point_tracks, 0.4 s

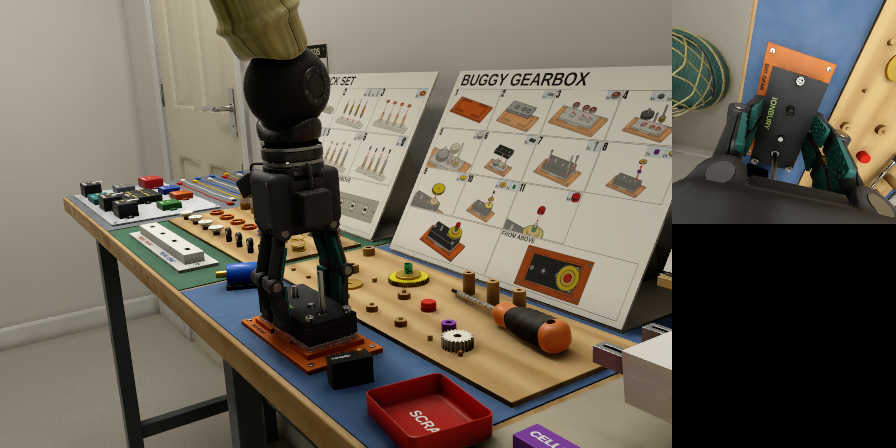R -34 85 739, 7 97 24, 86 -18 47, 57. Camera 291, -6 -97 -24
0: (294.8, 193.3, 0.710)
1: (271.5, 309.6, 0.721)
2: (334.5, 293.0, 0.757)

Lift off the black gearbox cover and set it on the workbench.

0: (294.6, 187.1, 0.707)
1: (274.9, 302.8, 0.720)
2: (331.0, 288.3, 0.753)
